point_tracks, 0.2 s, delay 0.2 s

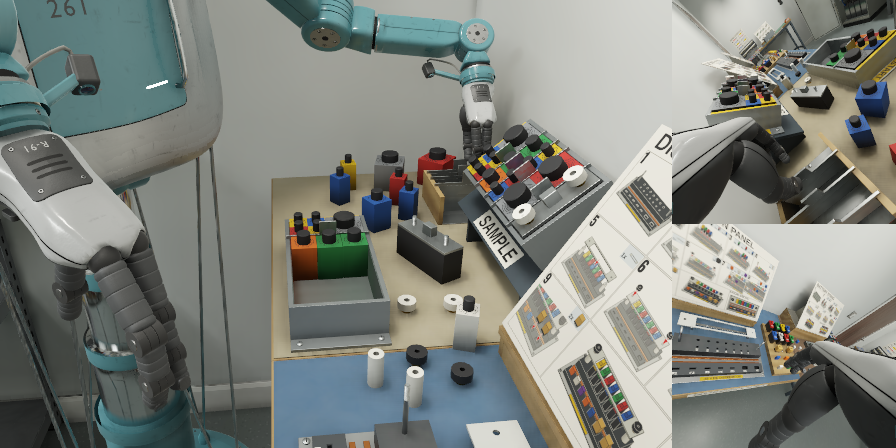R -145 75 379, 1 89 46, 77 29 -57, 96, tips 15 -12 123, 21 106 124, 4 106 125. L 258 -125 1099, 1 89 46, -10 -46 88, 14, tips 16 -27 124, 16 -67 126, 7 -44 74. Base. Camera 512, -1 -89 -46
0: (73.3, 166.0, 0.323)
1: (68.7, 304.3, 0.412)
2: (166.7, 376.1, 0.346)
3: (0.015, -0.012, 0.123)
4: (0.021, 0.106, 0.124)
5: (0.004, 0.106, 0.125)
10: (477.9, 94.8, 1.043)
11: (468.3, 154.1, 1.114)
12: (473.8, 160.6, 1.084)
13: (0.016, -0.027, 0.124)
14: (0.016, -0.067, 0.126)
15: (0.007, -0.044, 0.074)
base: (0.000, 0.000, 0.000)

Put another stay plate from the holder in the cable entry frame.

0: (73.4, 166.1, 0.324)
1: (68.8, 304.3, 0.412)
2: (166.8, 376.2, 0.346)
10: (476.0, 107.8, 1.054)
11: (467.7, 166.7, 1.120)
12: (471.6, 171.6, 1.098)
13: (0.016, -0.033, 0.124)
14: (0.016, -0.059, 0.125)
15: (0.006, -0.043, 0.073)
